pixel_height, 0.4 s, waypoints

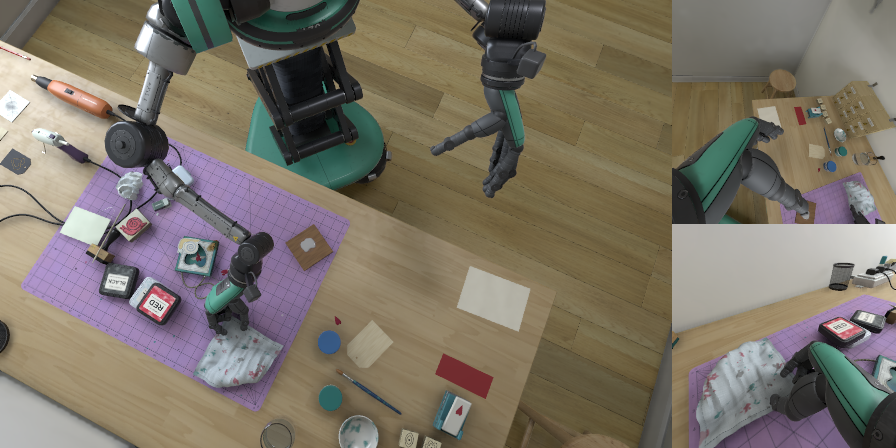R -234 1029 44, 14 79 -60, -97 0 -24, 17, tips 16 24 125, 15 69 126, 7 44 74, -10 40 66, -21 39 59. L 204 657 273, -59 64 -49, -80 -43 41, 96, tips 15 12 123, 21 -106 124, 4 -106 125, -13 -107 122, -28 -104 102. Camera 1046, 0 96 27, 100 0 0

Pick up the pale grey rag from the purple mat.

R229328020500500499516t499491500i500508500m500500500r500500501l500500500 L464169389
